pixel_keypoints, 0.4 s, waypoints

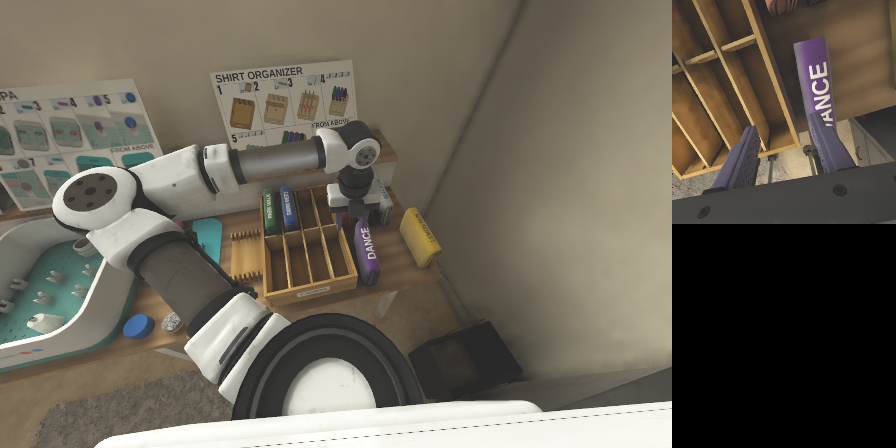R 38 -1 570, 0 62 79, 99 -10 9, 50. Base. Camera 643, 0 -62 -78

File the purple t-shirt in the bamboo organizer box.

R544459433521514445550511442 B500500500
